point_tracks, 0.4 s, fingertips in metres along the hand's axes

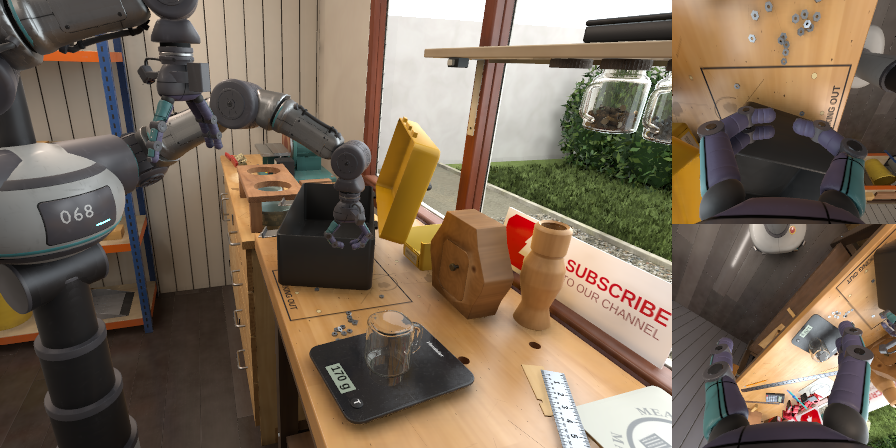R -186 -96 511, -3 93 37, 46 -31 83, 83, tips 0 -50 96, 8 49 97, -8 49 97. L 22 47 782, -3 93 37, -98 5 -20, 13, tips 0 13 84, 8 -12 85, -8 -12 85. Camera 462, 3 -93 -37
0: (174.0, 40.5, 0.467)
1: (150.5, 153.3, 0.468)
2: (214.3, 140.0, 0.554)
3 thumb: (0.000, -0.050, 0.096)
4 index: (0.008, 0.049, 0.097)
5 middle: (-0.008, 0.049, 0.097)
10: (349.1, 187.0, 0.737)
11: (337.9, 248.0, 0.779)
12: (354.7, 247.0, 0.786)
13 thumb: (0.000, 0.013, 0.084)
14 index: (0.008, -0.012, 0.085)
15 middle: (-0.008, -0.012, 0.085)

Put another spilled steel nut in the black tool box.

0: (174.3, 40.6, 0.467)
1: (150.8, 153.3, 0.468)
2: (214.4, 140.0, 0.554)
10: (351.0, 231.8, 0.749)
11: (340.1, 289.4, 0.792)
12: (356.8, 288.9, 0.795)
13 thumb: (0.000, 0.012, 0.084)
14 index: (0.008, -0.011, 0.085)
15 middle: (-0.008, -0.012, 0.084)
